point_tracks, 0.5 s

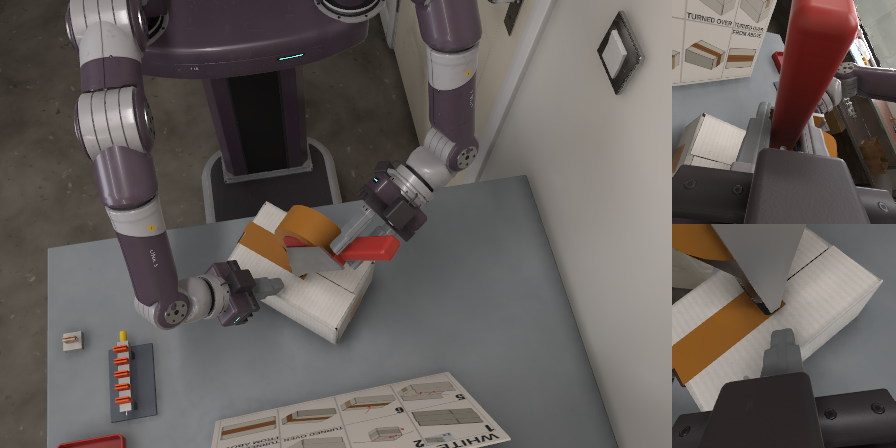R -108 108 1152, 66 -4 75, 47 80 -37, 0. L 17 43 1006, -70 71 6, -68 -63 -37, 26. Base. Camera 1205, 1 -42 -91
0: (217.3, 293.9, 1.061)
1: (269.9, 281.1, 1.155)
2: (274.9, 290.8, 1.148)
10: (402.2, 194.3, 0.999)
11: (335.7, 241.9, 0.997)
12: (356.5, 260.9, 1.015)
base: (0.000, 0.000, 0.000)

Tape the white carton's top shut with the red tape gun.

0: (218.9, 294.1, 1.067)
1: (270.7, 281.3, 1.162)
2: (275.7, 291.0, 1.154)
10: (444.7, 222.2, 0.999)
11: (383.0, 273.9, 0.999)
12: (391.3, 282.0, 1.008)
